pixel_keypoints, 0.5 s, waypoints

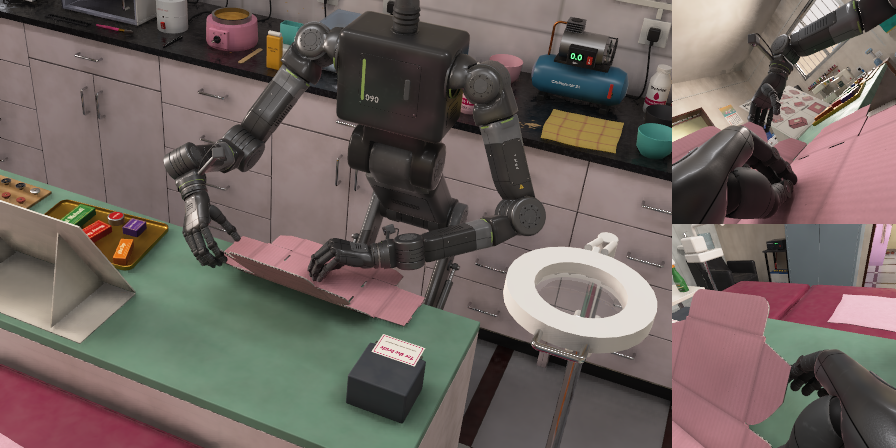R -237 51 1913, 62 74 27, -26 52 -82, 75, tips 15 2 125, 21 92 125, 4 92 126, -12 92 121, -28 94 108. L -47 110 2020, -74 60 30, 66 59 46, 0, tips 15 -50 122, 21 -56 126, 4 -53 125, -12 -50 121, -28 -49 109. Camera 2005, 5 -84 -54

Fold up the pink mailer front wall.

R390423521421470530415501533t500500500i500499500r500500500l500499500 L517525501482573501476567501t501500500i500508498m500502499r500500500l500501500
